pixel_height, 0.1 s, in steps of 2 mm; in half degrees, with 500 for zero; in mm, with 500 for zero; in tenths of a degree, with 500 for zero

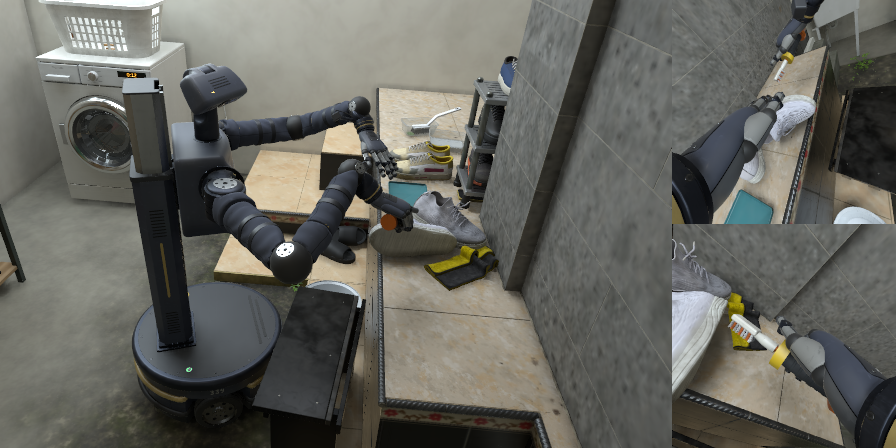R 215 730 1145, 19 98 -6, 97 -20 -12, 0, tips 65 96 78, 21 44 89, 5 39 83, -11 37 78, -29 43 69. L 143 707 1461, -5 98 -19, -53 14 83, 30, tips 55 -104 75, 27 -143 97, 4 -153 102, -18 -145 98, -40 -123 85. Base. Camera 1564, 3 53 85, 100 -6 0

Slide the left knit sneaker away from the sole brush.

R398233417t499499502i500498494m500500494r500500495l500500498 L366173428t501500500i500500500m500501501r500500500l500500500 B496500512
